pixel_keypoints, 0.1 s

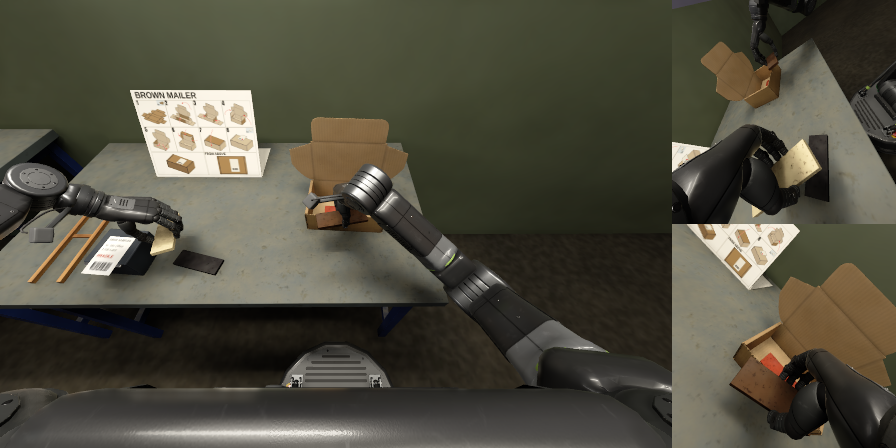R 18 -24 620, 0 60 80, -22 -78 59, 44, tips 15 17 124, 21 76 125, 5 76 125, -13 76 121, -27 73 109. L -450 32 582, 0 60 80, -94 27 -21, 44, tips 15 -18 124, 21 -78 125, 4 -78 125, -13 -74 122, -28 -74 109. Base. Head 0 52. Camera 616, 0 -59 -80

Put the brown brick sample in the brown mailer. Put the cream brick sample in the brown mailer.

R510414560509472560508454544t501526494i500487497m500492498r500497499l500500500 L293471499316521502337513496t501475493i500515497m500509497r500502500l500500500 B500500500 E499500
